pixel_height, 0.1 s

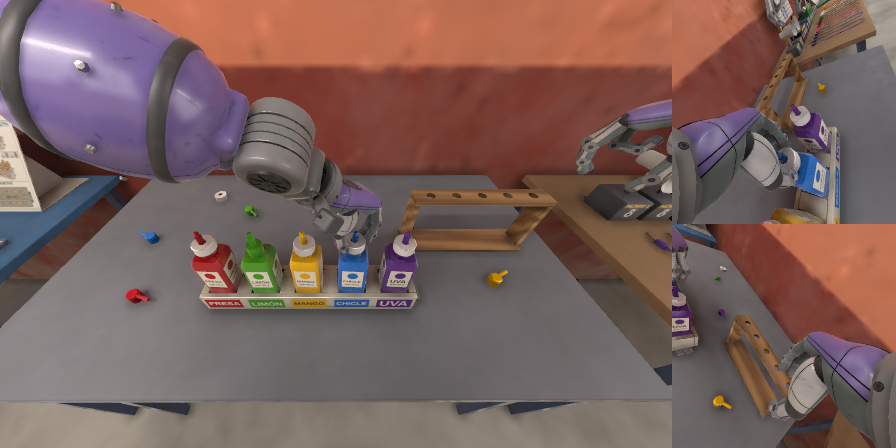R 442 199 312, 0 100 0, -49 0 87, 46, tips 15 16 124, 24 77 125, 6 77 125, -10 40 66. L 33 299 257, -1 100 0, -79 -1 -61, 30, tips 16 -25 124, 24 -69 125, 7 -70 125, -10 -40 59. Base. Head 0 45. Camera 486, 0 71 71, 100 0 0

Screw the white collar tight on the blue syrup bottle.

R609173288500500500499t500500500i500500500r500500500 L354240187499534499485t499483496i498508498m499510497r500500498 B500500500
